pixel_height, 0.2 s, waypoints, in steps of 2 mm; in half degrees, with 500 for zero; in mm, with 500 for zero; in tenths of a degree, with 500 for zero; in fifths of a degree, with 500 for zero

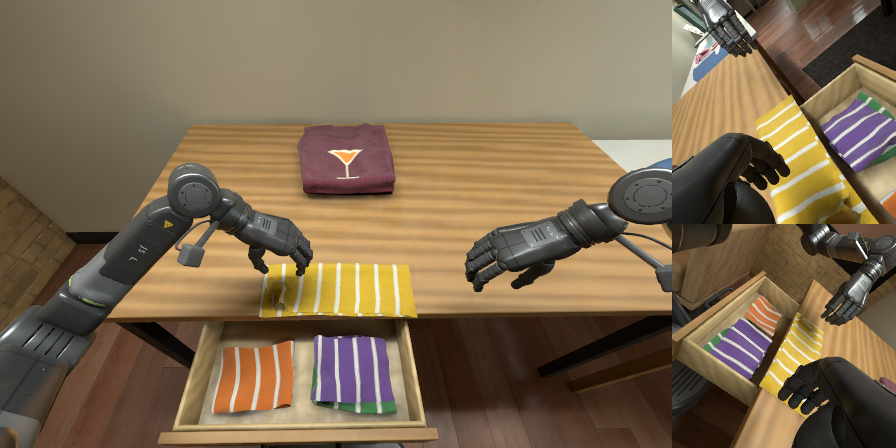R 285 432 236, 0 100 0, -100 0 0, 54, tips 15 12 125, 21 81 125, 4 81 126, -12 81 122, -28 83 109. L -107 471 289, -1 100 0, -100 -1 0, 53, tips 15 -12 124, 21 -81 125, 4 -81 125, -12 -82 122, -28 -83 109. Base. Head 0 46. Camera 1375, 0 76 65, 100 0 0

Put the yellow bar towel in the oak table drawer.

R497282472500500500501t500500499i500500500m499501499r500500500l500500500 L303270447500500500501t500500500i500500500m500500500r500500500l500500500 B500500500
